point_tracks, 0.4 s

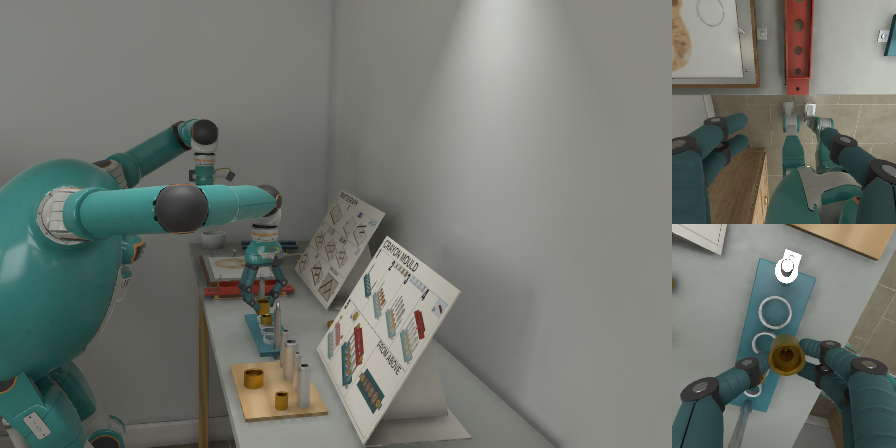R -167 178 1530, -4 98 19, -81 8 -59, 22, tips 0 -19 144, 12 22 146, -12 18 145. L -364 -17 1856, -4 98 19, 21 19 -96, 70, tips 0 44 146, 12 -43 147, -12 -43 147. Camera 1392, 4 -98 -19
0: (263.1, 249.6, 1.507)
1: (269.8, 299.4, 1.542)
2: (254.0, 302.1, 1.517)
3: (0.000, -0.019, 0.144)
4: (0.012, 0.022, 0.146)
5: (-0.012, 0.018, 0.145)
10: (203.6, 173.6, 1.834)
11: (203.8, 219.7, 1.813)
12: (203.1, 213.9, 1.899)
13: (0.000, 0.044, 0.146)
14: (0.012, -0.043, 0.147)
15: (-0.012, -0.043, 0.147)

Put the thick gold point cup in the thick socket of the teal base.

0: (270.3, 263.5, 1.542)
1: (274.3, 312.3, 1.574)
2: (264.3, 314.2, 1.558)
3: (0.000, 0.007, 0.131)
4: (0.012, -0.002, 0.136)
5: (-0.012, 0.001, 0.138)
10: (203.6, 173.5, 1.834)
11: (203.8, 219.7, 1.813)
12: (203.1, 213.8, 1.899)
